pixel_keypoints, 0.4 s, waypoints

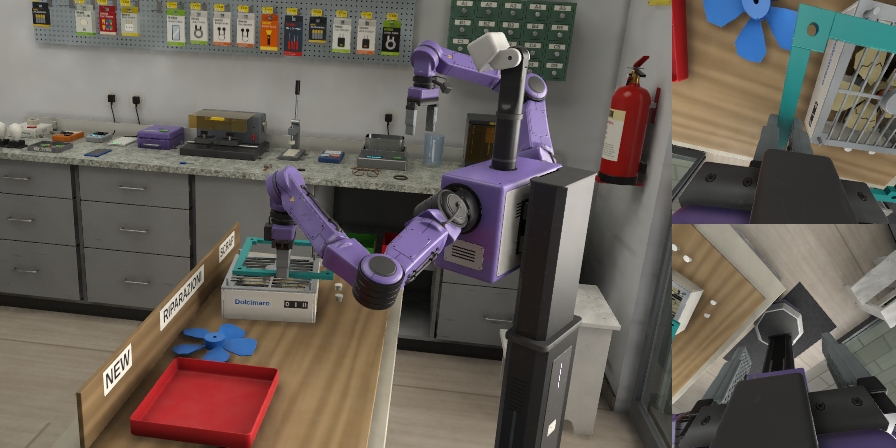R 250 -282 2011, -5 95 31, 66 -20 73, 94. L -126 111 1611, -6 95 31, 2 -31 95, 17. Base. Camera 787, 5 -95 -31

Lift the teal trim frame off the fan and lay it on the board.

R586296500572360500593354500 L475537416473611413473616422 B500500500
